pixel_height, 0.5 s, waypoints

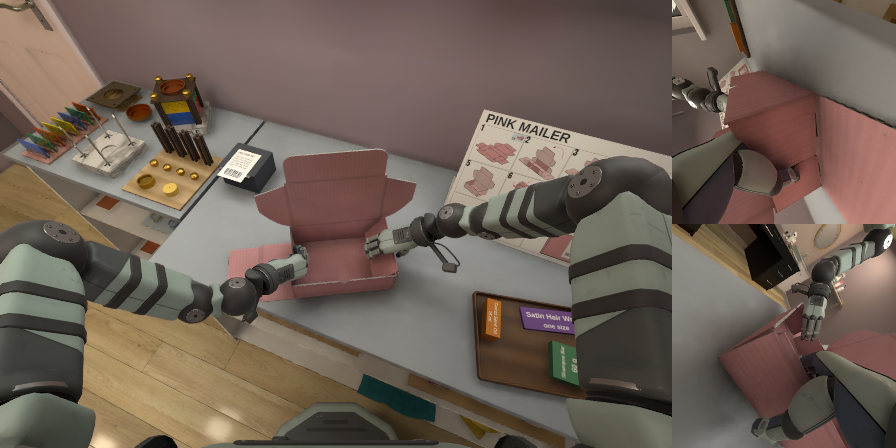R 119 669 383, -13 97 20, -99 -11 -10, 59, tips 13 3 104, 17 75 105, 3 75 105, -10 76 102. L -101 666 375, -8 58 81, -99 1 -10, 0, tips 12 -34 104, 18 -43 106, 3 -43 105, -11 -43 102. Base. Head 0 54. Camera 709, 0 82 58, 100 0 0

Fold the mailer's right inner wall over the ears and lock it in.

R378253052484498497499t500500500i501499500m500500500r500500500 L293256043501500500500t505467481i498521489m500508496r502505498 B500500500
